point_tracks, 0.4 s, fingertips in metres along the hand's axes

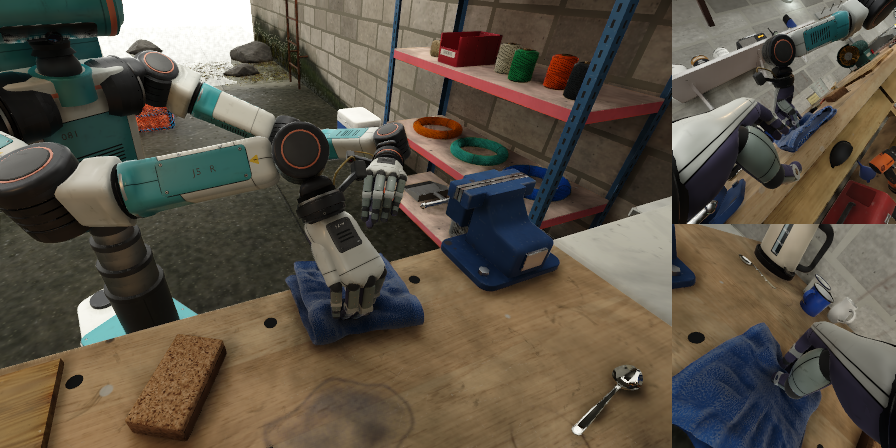R 34 112 496, 5 82 57, 55 45 -70, 4, tips 16 37 123, 16 58 121, 1 54 124, -13 50 120, -28 52 107. L 62 -11 650, -17 97 -15, 13 17 98, 46, tips 15 -17 122, 21 -78 123, 4 -78 123, -13 -78 120, -28 -80 107. Camera 566, 2 -81 -58
0: (358.4, 233.7, 0.428)
1: (354.4, 297.1, 0.504)
2: (364.4, 307.4, 0.488)
3 thumb: (0.016, 0.037, 0.123)
4 index: (0.016, 0.058, 0.121)
5 middle: (0.001, 0.054, 0.124)
6 ring: (-0.013, 0.050, 0.120)
7 little: (-0.028, 0.052, 0.107)
10: (378.6, 155.7, 0.668)
11: (369.2, 220.3, 0.683)
12: (367.8, 213.5, 0.618)
13 thumb: (0.015, -0.017, 0.122)
14 index: (0.021, -0.078, 0.123)
15 middle: (0.004, -0.078, 0.123)
16 ring: (-0.013, -0.078, 0.120)
17 little: (-0.028, -0.080, 0.107)

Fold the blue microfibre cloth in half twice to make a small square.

0: (359.0, 232.7, 0.426)
1: (355.6, 297.3, 0.501)
2: (364.2, 306.0, 0.487)
3 thumb: (0.022, 0.079, 0.097)
4 index: (0.019, 0.039, 0.115)
5 middle: (0.005, 0.038, 0.116)
10: (379.0, 155.9, 0.669)
11: (369.5, 220.5, 0.683)
12: (368.2, 213.6, 0.619)
13 thumb: (0.015, -0.016, 0.122)
